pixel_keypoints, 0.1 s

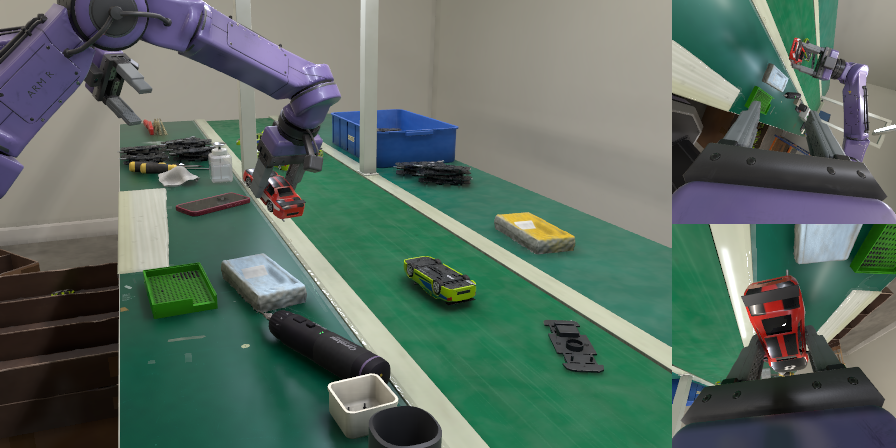R -112 -68 1117, -36 69 63, -79 14 -60, 58. L -376 -227 1173, 69 67 -29, 45 -70 -56, 64. Camera 419, -1 -95 -31

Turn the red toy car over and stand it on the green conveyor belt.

R487371505491454493457459507 L265264500308292500296346500
